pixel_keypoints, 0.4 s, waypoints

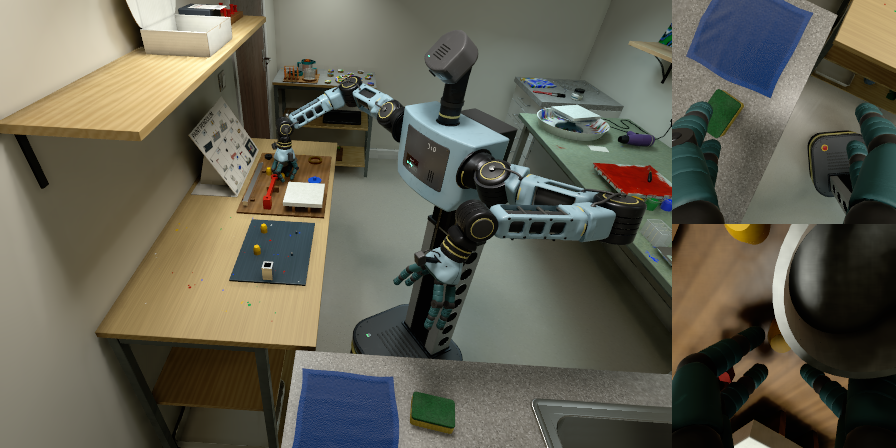R -220 -204 1666, -6 85 53, 76 -30 57, 29, tips 19 -23 132, 19 22 131, -19 22 131, -19 -22 131. L 184 170 857, -43 80 41, -37 -57 73, 112, tips 19 66 131, 19 -66 131, -19 -66 131, -19 66 131. Base. Camera 886, 4 -80 -60

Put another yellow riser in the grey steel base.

R448389500445430502452427498t500506500i500495500m500494500r500505500 L611551500 B500500500
